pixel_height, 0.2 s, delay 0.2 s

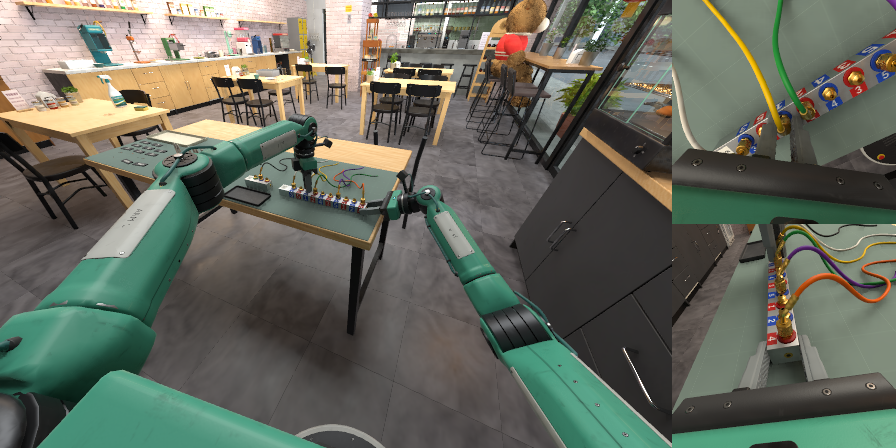R 100 449 624, -86 38 35, 38 0 92, 35. L -103 420 714, 0 100 -1, 40 -1 -92, 15. Camera 470, 0 64 77, 100 0 0

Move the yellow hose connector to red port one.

R364207020500500500490 L307185052500450500493
